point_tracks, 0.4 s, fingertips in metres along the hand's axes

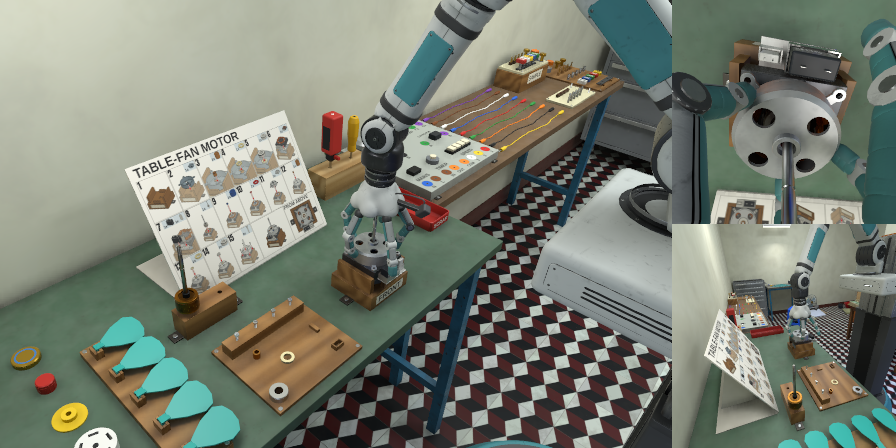R 77 39 1090, -4 82 57, -100 -1 -5, 80, tips 0 -47 146, 89 -29 145, 29 40 147, -28 39 146, -91 -29 145. Base. Camera 761, 4 -82 -57
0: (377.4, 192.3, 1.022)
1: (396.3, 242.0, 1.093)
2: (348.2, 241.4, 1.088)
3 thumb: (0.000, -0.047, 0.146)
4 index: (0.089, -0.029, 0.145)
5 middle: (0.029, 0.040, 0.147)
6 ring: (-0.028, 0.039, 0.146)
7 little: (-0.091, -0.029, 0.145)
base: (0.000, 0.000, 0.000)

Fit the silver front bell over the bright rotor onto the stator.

0: (377.6, 192.5, 1.022)
1: (398.0, 242.2, 1.093)
2: (346.7, 241.5, 1.087)
3 thumb: (0.000, -0.051, 0.147)
5 middle: (0.032, 0.044, 0.147)
6 ring: (-0.030, 0.043, 0.147)
7 little: (-0.092, -0.029, 0.144)
